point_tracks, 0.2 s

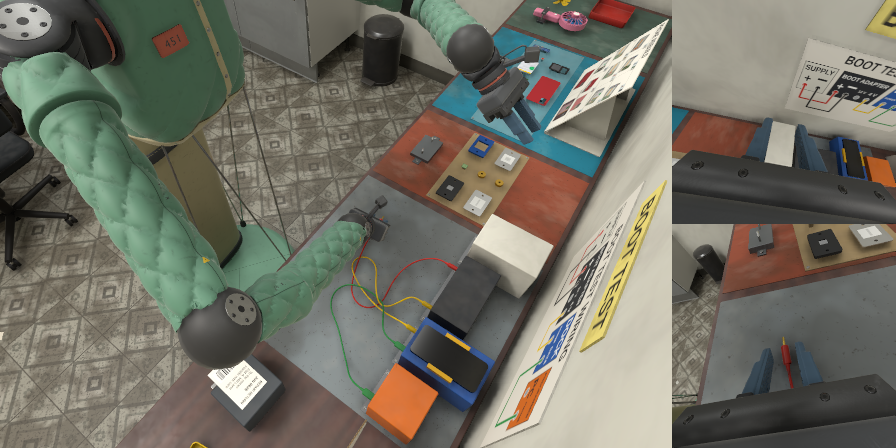R 123 -11 1242, 40 -13 91, 84 45 -30, 32. L 396 -188 867, 66 72 22, -59 67 -44, 32. Base. Camera 1058, -1 -56 -83
0: (363.3, 224.8, 1.133)
1: (369.5, 215.3, 1.250)
2: (384.9, 223.3, 1.235)
10: (495.1, 84.1, 0.841)
11: (523.7, 138.2, 0.856)
12: (533.7, 123.4, 0.879)
base: (0.000, 0.000, 0.000)

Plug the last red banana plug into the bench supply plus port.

0: (363.4, 227.1, 1.145)
1: (369.7, 217.6, 1.262)
2: (384.9, 225.5, 1.246)
10: (495.0, 84.1, 0.841)
11: (523.6, 138.3, 0.856)
12: (533.6, 123.4, 0.879)
